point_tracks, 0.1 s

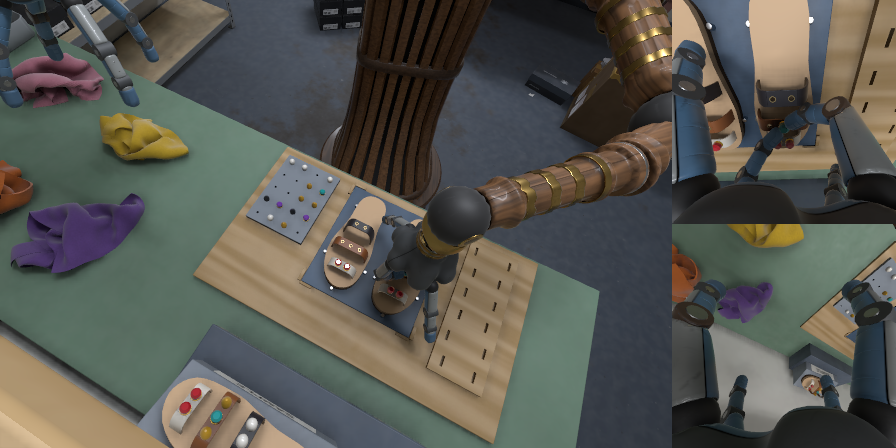R -402 -248 520, -8 65 75, 81 48 -33, 195, tips 0 -110 179, 109 0 179, 0 109 179, -109 0 179. L 151 106 694, -6 42 91, 96 -21 16, 11, tips 0 15 162, 129 0 170, 0 -16 162, -136 0 166. Camera 743, 6 -42 -91
0: (43.2, -19.5, 0.430)
1: (53.4, 50.4, 0.556)
2: (127.3, 94.0, 0.485)
3: (0.000, -0.110, 0.179)
4: (0.109, 0.000, 0.179)
5: (0.000, 0.109, 0.179)
6: (-0.109, 0.000, 0.179)
10: (421.1, 253.9, 0.585)
11: (411.1, 270.3, 0.696)
12: (397.7, 273.7, 0.691)
13: (0.000, 0.015, 0.162)
14: (0.129, 0.000, 0.170)
15: (0.000, -0.016, 0.162)
16: (-0.136, 0.000, 0.166)

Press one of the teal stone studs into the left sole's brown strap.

0: (43.1, -19.6, 0.430)
1: (53.3, 50.3, 0.556)
2: (127.2, 93.9, 0.485)
10: (421.1, 253.9, 0.584)
11: (411.6, 270.2, 0.695)
12: (397.2, 273.9, 0.690)
13: (0.000, 0.017, 0.162)
15: (0.000, -0.017, 0.162)
16: (-0.137, 0.000, 0.166)
